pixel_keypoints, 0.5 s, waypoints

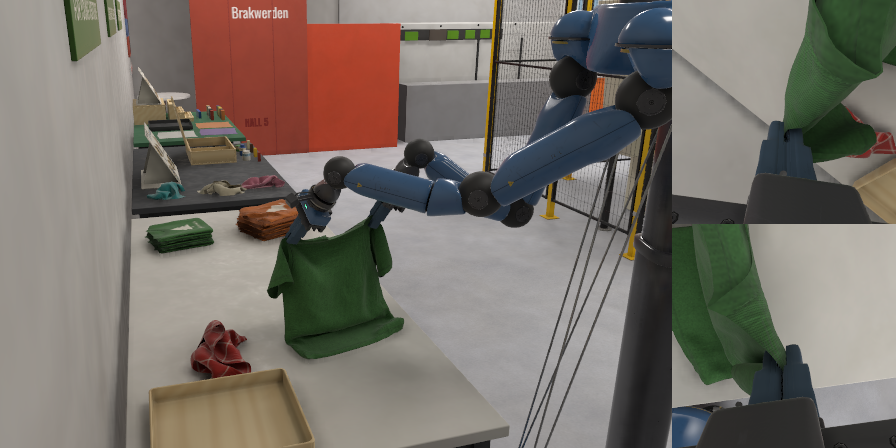R 98 -6 1669, -50 76 41, -40 -62 67, 6. L -107 33 1556, -52 67 53, 35 73 -59, 3. Base. Camera 800, 0 -95 -31

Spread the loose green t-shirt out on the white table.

R554452515533508516529502513 L478482517456536514452522517 B500500500
